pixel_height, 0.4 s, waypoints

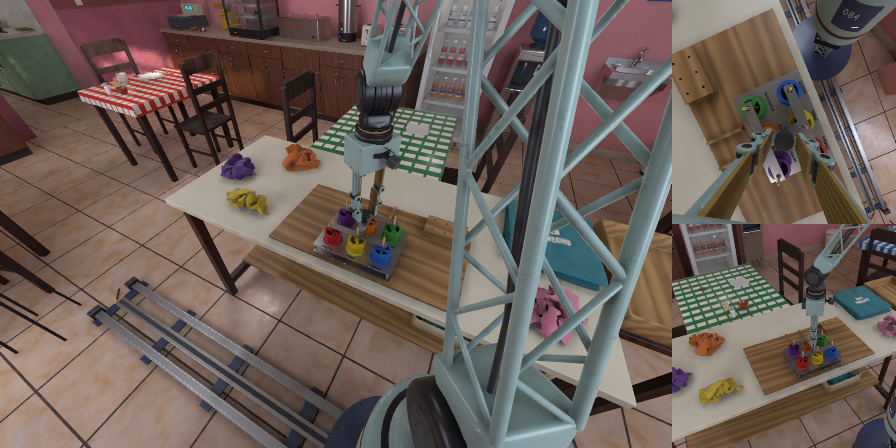R 89 522 591, 0 100 0, -86 0 -52, 46. Base. Head -22 44. Camera 700, 0 70 71, 100 0 0

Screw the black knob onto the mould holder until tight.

R364209178500427500500 B500500500 E501500
